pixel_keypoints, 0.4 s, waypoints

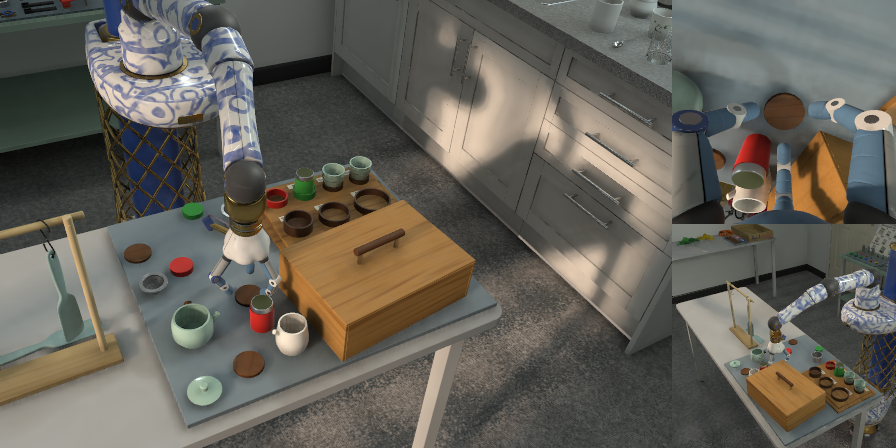R -175 119 1291, -7 76 64, 87 -27 42, 61, tips 0 -39 140, 33 19 140, -33 19 140. Base. Camera 979, 6 -76 -64

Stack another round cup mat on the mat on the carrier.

R412540516393617514433595515t500500500i500500500m500500500
